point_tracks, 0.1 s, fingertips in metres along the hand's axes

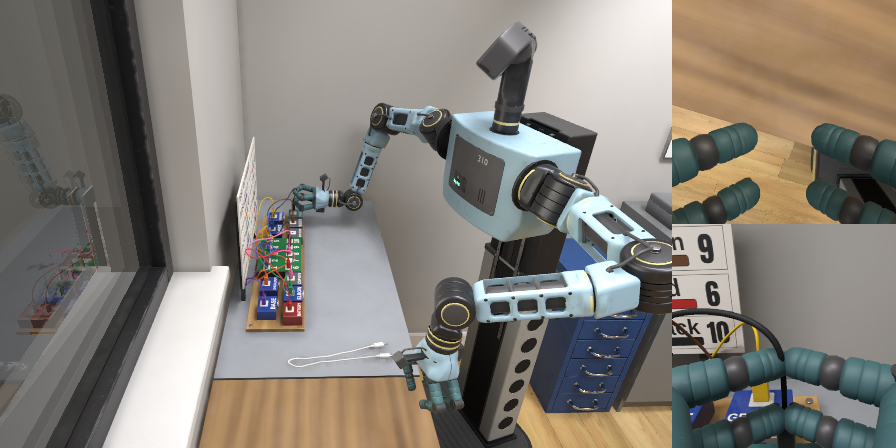R -159 -95 1713, -100 -4 -9, -6 -47 88, 0, tips 19 -5 108, 19 6 109, -19 6 108, -19 -6 108. L 164 327 911, -15 89 44, -36 -46 81, 27, tips 19 22 109, 19 -21 109, -19 -22 109, -19 21 109. Base. Camera 854, 4 -88 -48
0: (323.6, 197.4, 1.723)
1: (289.4, 197.0, 1.704)
2: (289.5, 194.6, 1.721)
3 thumb: (0.019, -0.005, 0.108)
4 index: (0.019, 0.006, 0.109)
5 middle: (-0.019, 0.006, 0.108)
6 ring: (-0.019, -0.006, 0.108)
10: (438.7, 348.9, 0.858)
11: (416.9, 389.5, 0.930)
12: (429.5, 408.4, 0.892)
13 thumb: (0.019, 0.022, 0.109)
14 index: (0.019, -0.021, 0.109)
15 middle: (-0.019, -0.022, 0.109)
16 ring: (-0.019, 0.021, 0.109)
base: (0.000, 0.000, 0.000)

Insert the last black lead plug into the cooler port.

0: (323.6, 198.3, 1.725)
1: (289.4, 198.1, 1.706)
2: (289.5, 195.7, 1.724)
3 thumb: (0.019, 0.001, 0.104)
4 index: (0.019, -0.003, 0.102)
5 middle: (-0.019, -0.002, 0.102)
6 ring: (-0.019, 0.002, 0.102)
10: (438.7, 348.8, 0.858)
11: (416.8, 389.5, 0.930)
12: (429.5, 408.5, 0.892)
